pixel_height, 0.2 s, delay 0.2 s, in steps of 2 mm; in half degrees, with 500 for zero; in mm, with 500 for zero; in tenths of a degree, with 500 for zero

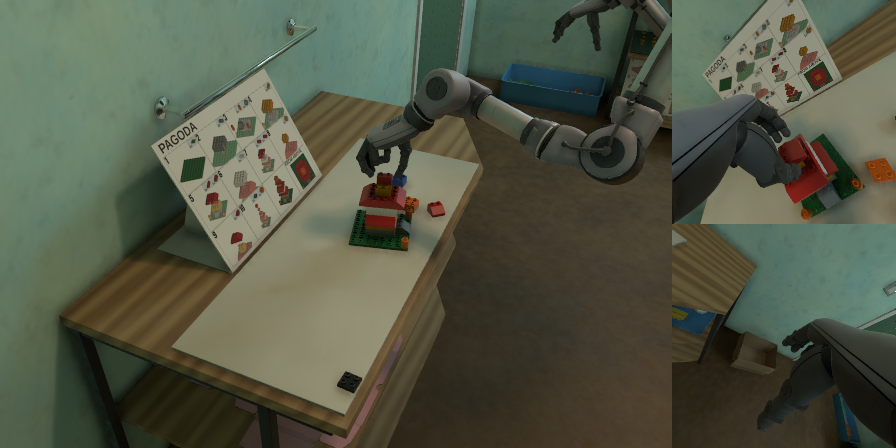R 669 590 1665, 6 100 8, -77 -1 63, 96, tips 15 -12 123, 26 105 124, 5 106 125, -16 106 122, -40 102 103. L 102 668 1104, -3 100 -5, 98 1 -22, 42, tips 15 -17 124, 23 -74 125, 5 -74 125, -12 -41 58, -27 -39 53. Base. Camera 1583, 0 59 81, 100 0 0

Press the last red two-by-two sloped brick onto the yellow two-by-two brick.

R576041496t500500500i500500500m500500500r500500500 L383162467500500500505t500501500i500497500m500496500r500501507l500501506
